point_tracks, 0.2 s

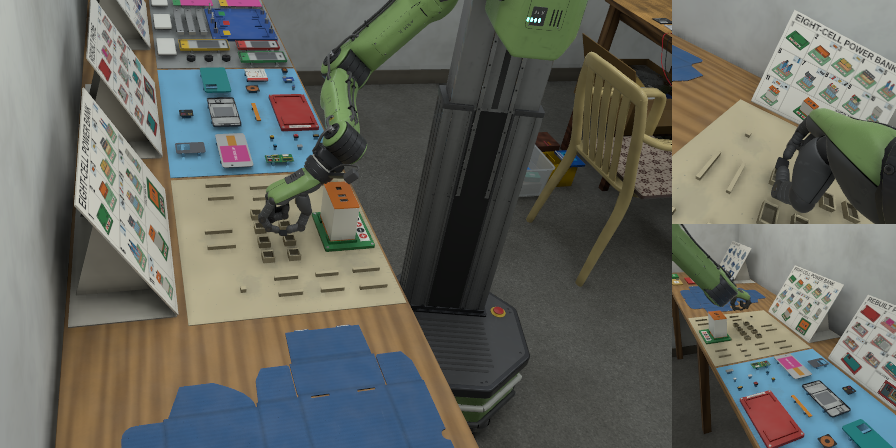R -109 20 1397, -15 90 42, -96 -3 -28, 5, tips 18 32 107, 18 60 108, 7 44 63, -10 42 56. Base. Camera 922, 10 -80 -59
0: (288.2, 177.8, 1.347)
1: (286.8, 233.0, 1.400)
2: (274.7, 232.6, 1.393)
3: (0.018, 0.032, 0.107)
4: (0.018, 0.060, 0.108)
5: (0.007, 0.044, 0.063)
6: (-0.010, 0.042, 0.056)
base: (0.000, 0.000, 0.000)

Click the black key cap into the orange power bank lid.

0: (303.6, 162.0, 1.369)
1: (300.2, 217.2, 1.421)
2: (290.6, 216.8, 1.415)
3: (0.018, 0.039, 0.103)
4: (0.019, 0.053, 0.105)
5: (0.007, 0.045, 0.063)
